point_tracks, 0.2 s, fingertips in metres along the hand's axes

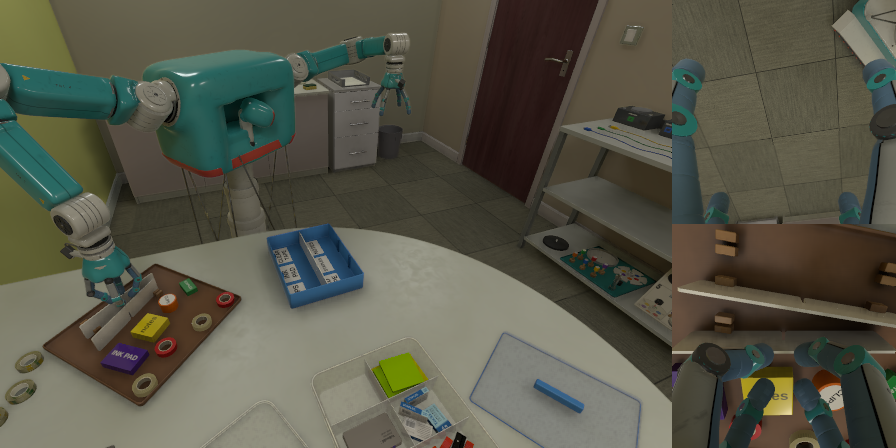R -479 160 769, -1 82 57, 87 -28 41, 25, tips 0 -19 123, 19 0 123, 0 19 123, -19 0 123. L 205 -433 1291, 0 83 56, -57 46 -68, 126, tips 0 73 123, 73 0 123, 0 -73 123, -73 0 123. Base. Camera 645, 0 -83 -56
0: (99.4, 253.0, 0.701)
1: (108.3, 298.4, 0.760)
2: (130.9, 291.1, 0.778)
3 thumb: (0.000, -0.019, 0.123)
4 index: (0.019, 0.000, 0.123)
5 middle: (0.000, 0.019, 0.123)
6 ring: (-0.019, 0.000, 0.123)
10: (392.8, 72.8, 1.223)
11: (380.5, 112.0, 1.241)
12: (398.4, 102.8, 1.341)
13 thumb: (0.000, 0.073, 0.123)
14 index: (0.073, 0.000, 0.123)
15 middle: (0.000, -0.073, 0.123)
16 ring: (-0.073, 0.000, 0.123)
base: (0.000, 0.000, 0.000)

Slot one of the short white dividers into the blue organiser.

0: (103.5, 261.7, 0.714)
1: (114.0, 304.9, 0.774)
2: (131.8, 299.1, 0.789)
3 thumb: (0.000, -0.014, 0.123)
4 index: (0.014, 0.000, 0.123)
5 middle: (0.000, 0.014, 0.123)
6 ring: (-0.014, 0.000, 0.123)
10: (392.9, 72.9, 1.223)
11: (380.5, 112.0, 1.241)
12: (398.4, 102.8, 1.341)
